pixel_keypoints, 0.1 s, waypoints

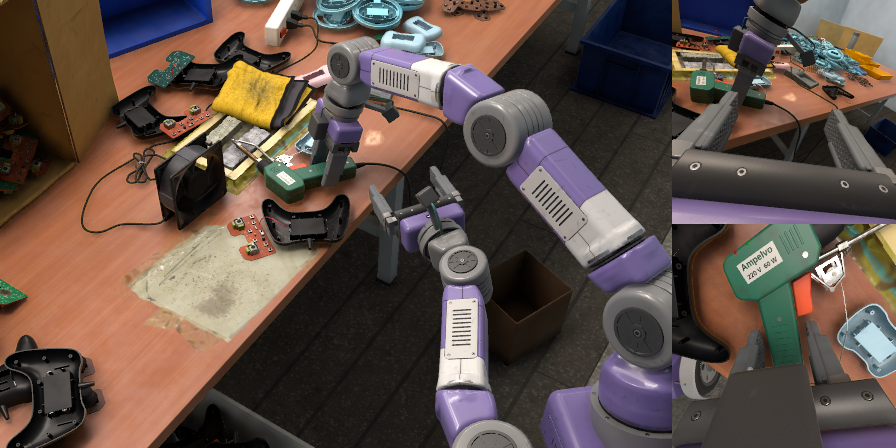R -21 -96 1542, -23 74 63, -37 -67 65, 47. L 110 -60 1394, -33 -61 72, 94 -29 18, 94. Camera 1043, 0 -71 -70

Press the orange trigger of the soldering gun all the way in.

R503321491495425490481386493 L598512500600427501535458501
